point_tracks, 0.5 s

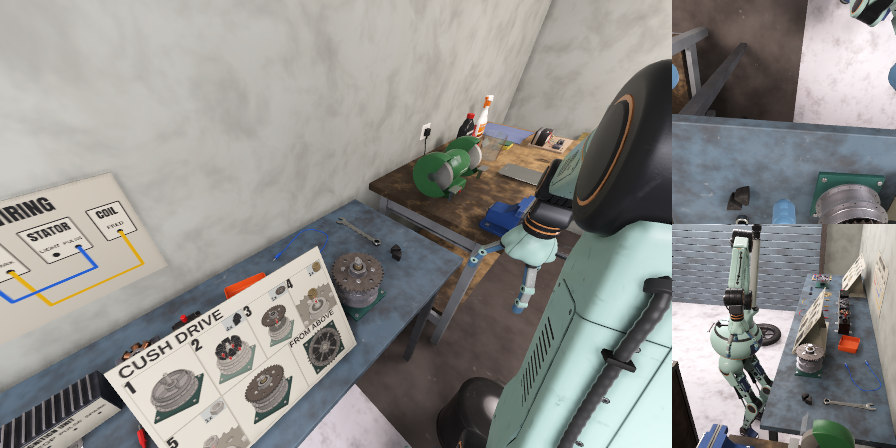R 398 128 585, 0 78 63, -95 20 -24, 136, tips 0 -77 147, 66 38 147, -66 38 147. Base. Camera 1534, 0 -78 -63
0: (530.5, 240.0, 0.510)
1: (531.1, 269.9, 0.604)
2: (478.3, 286.5, 0.567)
3: (0.000, -0.077, 0.147)
4: (0.066, 0.038, 0.147)
5: (-0.066, 0.038, 0.147)
base: (0.000, 0.000, 0.000)

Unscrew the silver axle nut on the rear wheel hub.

0: (477.5, 226.4, 0.528)
1: (486.4, 276.3, 0.576)
2: (434.8, 254.1, 0.630)
3: (0.000, -0.062, 0.147)
4: (0.047, 0.027, 0.147)
5: (-0.047, 0.027, 0.147)
